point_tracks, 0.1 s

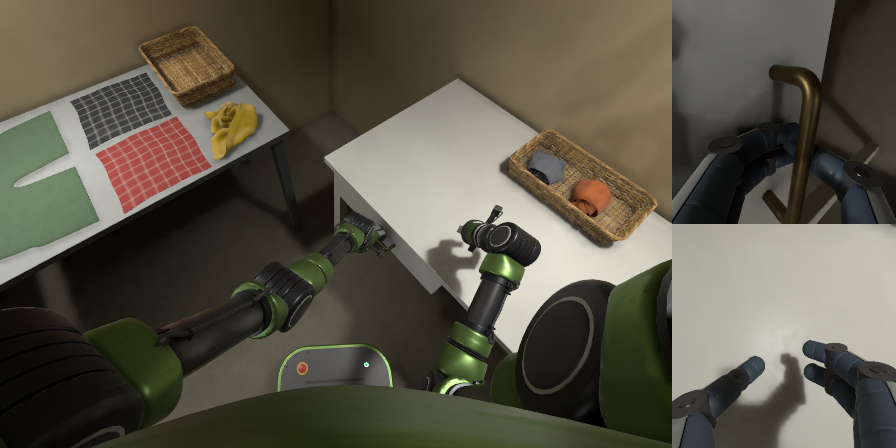R 409 46 841, 45 15 88, 77 43 -46, 34, tips 0 -26 146, 12 25 147, -12 25 147. L 159 40 1046, 59 -9 80, -53 71 47, 0, tips 0 8 142, 12 6 141, -12 6 142. Base. Head -3 62. Camera 1635, 0 -47 -88
0: (478.5, 234.3, 0.735)
1: (470.0, 234.9, 0.854)
2: (489.1, 243.7, 0.829)
3: (0.000, -0.026, 0.146)
4: (0.012, 0.025, 0.147)
5: (-0.012, 0.025, 0.147)
10: (362.4, 238.9, 0.950)
11: (378.3, 236.4, 1.051)
12: (381.7, 232.5, 1.041)
13: (0.000, 0.008, 0.142)
14: (0.012, 0.006, 0.141)
15: (-0.012, 0.006, 0.142)
base: (0.000, 0.000, 0.000)
head: (-0.052, 1.082)

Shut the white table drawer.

0: (478.8, 234.2, 0.736)
1: (470.2, 234.8, 0.855)
2: (489.2, 243.6, 0.830)
10: (363.6, 237.2, 0.947)
11: (379.2, 234.9, 1.049)
12: (382.7, 231.0, 1.039)
13: (0.000, -0.016, 0.128)
14: (0.012, 0.014, 0.135)
15: (-0.012, 0.016, 0.135)
base: (0.000, 0.000, -0.001)
